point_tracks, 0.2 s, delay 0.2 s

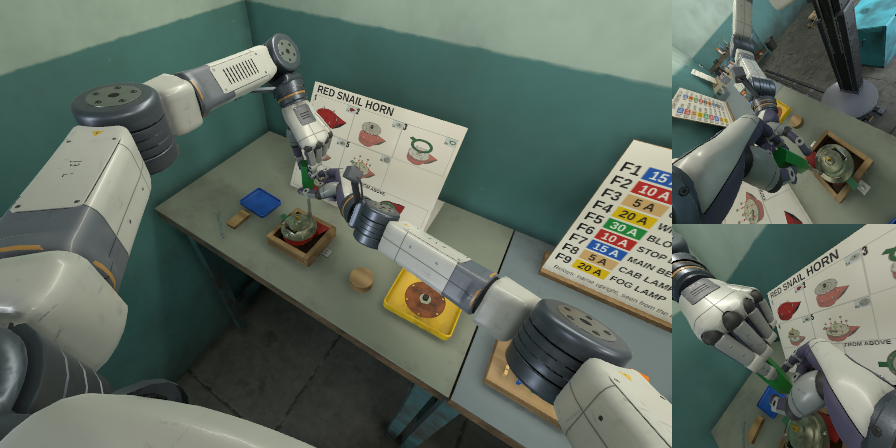R -63 -93 727, -88 -6 47, 38 -69 62, 23, tips 15 21 124, 15 73 125, 6 43 74, -10 40 66, -22 39 60. L -64 -119 695, 0 67 74, -61 -59 53, 12, tips 15 -28 124, 16 -64 125, 6 -45 64, -10 -42 56, -22 -42 51. Base. Head 24 48. Camera 643, 0 -67 -74
0: (355.3, 182.9, 0.670)
1: (303.7, 188.5, 0.714)
2: (311.8, 177.3, 0.740)
3: (0.015, 0.021, 0.124)
4: (0.015, 0.073, 0.125)
5: (0.006, 0.043, 0.074)
6: (-0.010, 0.040, 0.066)
7: (-0.022, 0.039, 0.060)
10: (301.7, 118.8, 0.606)
11: (302.1, 165.2, 0.703)
12: (310.1, 172.3, 0.686)
13: (0.015, -0.028, 0.124)
14: (0.016, -0.064, 0.125)
15: (0.006, -0.045, 0.064)
16: (-0.010, -0.042, 0.056)
17: (-0.022, -0.042, 0.051)
base: (0.000, 0.000, 0.000)
head: (0.420, 0.838)

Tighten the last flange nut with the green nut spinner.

0: (355.6, 182.9, 0.670)
1: (304.7, 187.6, 0.716)
2: (311.3, 178.3, 0.738)
3: (0.015, 0.026, 0.124)
4: (0.015, 0.067, 0.125)
10: (302.1, 118.6, 0.605)
11: (302.2, 164.9, 0.703)
12: (310.6, 172.3, 0.686)
13: (0.015, -0.026, 0.124)
14: (0.015, -0.065, 0.125)
15: (0.006, -0.045, 0.063)
17: (-0.022, -0.042, 0.052)
base: (0.000, 0.000, -0.001)
head: (0.418, 0.837)
